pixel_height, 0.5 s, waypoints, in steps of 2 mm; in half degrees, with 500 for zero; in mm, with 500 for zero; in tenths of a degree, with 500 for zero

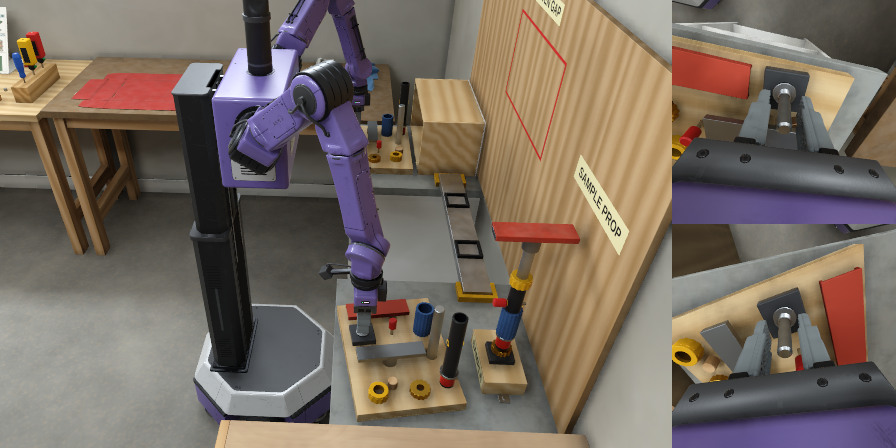R 74 931 869, 0 100 0, 4 0 100, 33. L 87 931 1848, 0 100 0, 2 0 100, 32. Base. Camera 1808, 1 60 80, 100 -1 0

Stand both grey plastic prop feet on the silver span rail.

R363319440500500500467 L356122441500500500468 B500500500
